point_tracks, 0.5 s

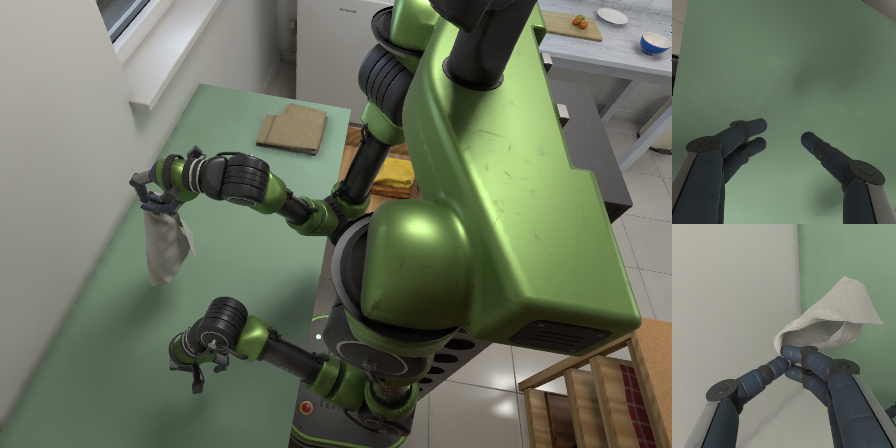R -371 -48 777, -76 28 58, 63 53 57, 0, tips 0 -3 141, 12 7 144, -12 7 144. L -293 315 881, -9 57 82, -98 11 -19, 37, tips 0 27 146, 12 -27 147, -12 -27 147. Base. Camera 1190, 9 -57 -82
0: (178.5, 177.2, 0.707)
1: (141.3, 195.6, 0.772)
2: (150.5, 201.3, 0.783)
3: (0.000, -0.003, 0.141)
4: (0.012, 0.007, 0.144)
5: (-0.012, 0.007, 0.144)
10: (192.2, 347.7, 0.783)
11: (189.8, 366.8, 0.876)
12: (216.2, 362.2, 0.887)
13: (0.000, 0.027, 0.146)
14: (0.012, -0.027, 0.147)
15: (-0.012, -0.027, 0.147)
base: (0.000, 0.000, 0.000)

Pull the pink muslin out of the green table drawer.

0: (175.6, 179.2, 0.715)
1: (139.8, 197.7, 0.781)
2: (149.0, 203.3, 0.792)
3: (0.000, 0.007, 0.136)
4: (0.012, -0.003, 0.140)
5: (-0.012, -0.004, 0.139)
10: (192.3, 347.7, 0.783)
11: (189.8, 366.8, 0.876)
12: (216.3, 362.2, 0.887)
13: (0.000, 0.027, 0.145)
